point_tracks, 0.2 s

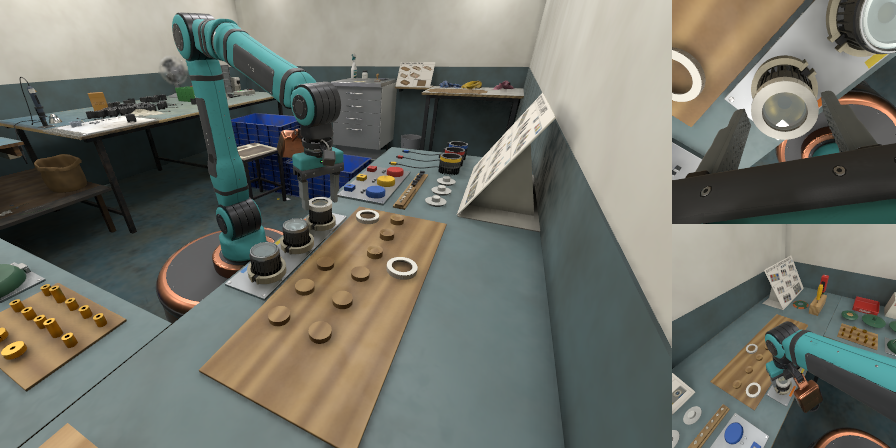R -39 -58 766, 1 87 49, -85 27 -45, 69. Camera 391, -2 -87 -49
0: (317.2, 151.8, 0.707)
1: (334.6, 195.4, 0.786)
2: (302.9, 204.0, 0.746)

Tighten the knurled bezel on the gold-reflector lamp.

0: (317.0, 151.9, 0.707)
1: (331.7, 196.3, 0.782)
2: (305.8, 203.2, 0.750)
